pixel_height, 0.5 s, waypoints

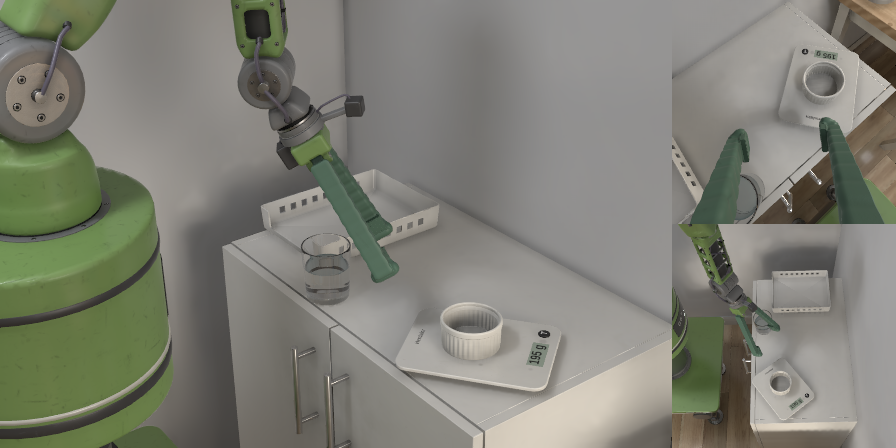R 40 805 1478, 48 88 1, 3 -1 -100, 108. Camera 937, -1 46 89, 100 3 0

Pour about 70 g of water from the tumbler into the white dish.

R324227130501509503500
